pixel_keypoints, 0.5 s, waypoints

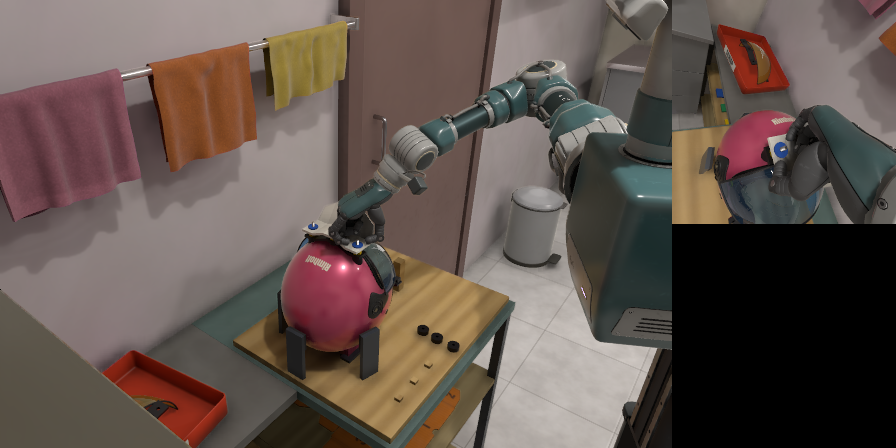R 43 43 1092, -1 87 49, -99 7 -14, 18, tips 17 24 107, 17 70 107, 6 43 73, -10 40 64, -22 40 57. Base. Camera 1639, 0 -87 -50

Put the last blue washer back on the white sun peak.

R522415475531498477510500476t500500500i499500501m500500500r500500502l500500502 B500500500
